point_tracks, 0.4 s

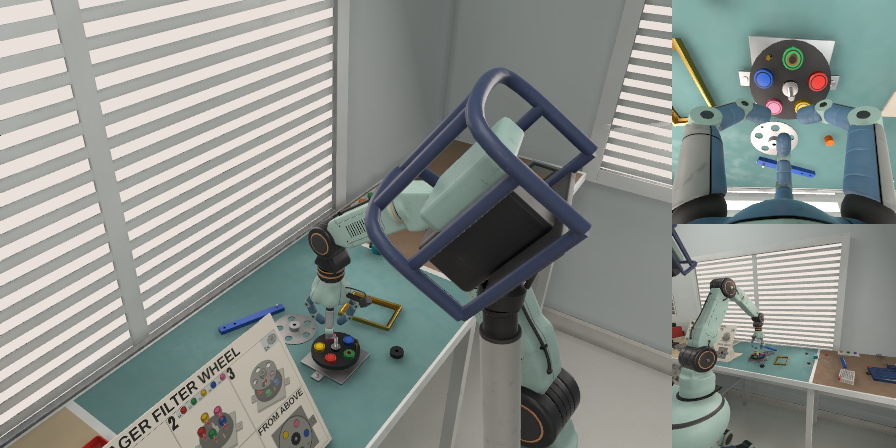R -12 239 1371, -1 85 53, -89 24 -39, 32, tips 0 -24 133, 20 12 132, -20 12 132. Base. Camera 1017, 1 -85 -53
0: (330.0, 285.0, 1.307)
1: (339.6, 322.5, 1.381)
2: (319.8, 329.3, 1.361)
3: (0.000, -0.024, 0.133)
4: (0.020, 0.012, 0.132)
5: (-0.020, 0.012, 0.132)
base: (0.000, 0.000, 0.000)

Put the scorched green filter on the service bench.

0: (347.4, 300.1, 1.284)
1: (357.6, 341.3, 1.347)
2: (335.3, 340.6, 1.348)
4: (0.020, 0.011, 0.132)
5: (-0.020, 0.011, 0.132)
